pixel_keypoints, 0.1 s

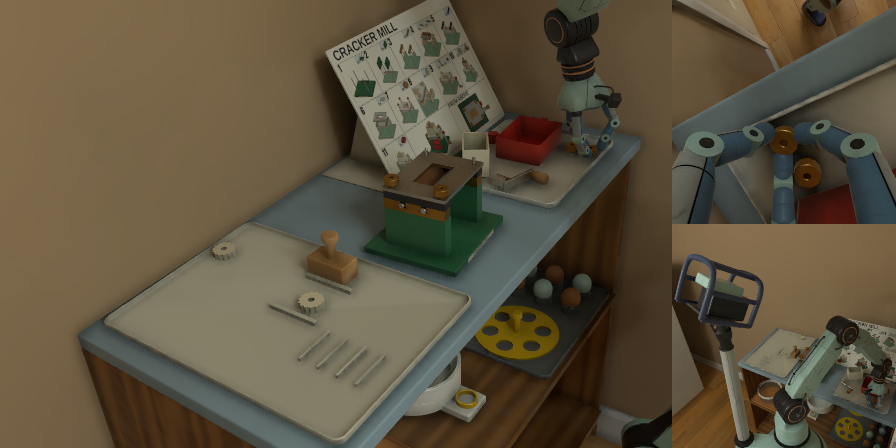R 502 -153 1509, 29 85 44, -95 20 23, 18, tips 0 -18 146, 15 9 146, -14 7 145. Base. Camera 713, -9 -85 -52

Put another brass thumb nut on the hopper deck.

R743298500757381501746384499t500513494i485490492m515494492 B500500500
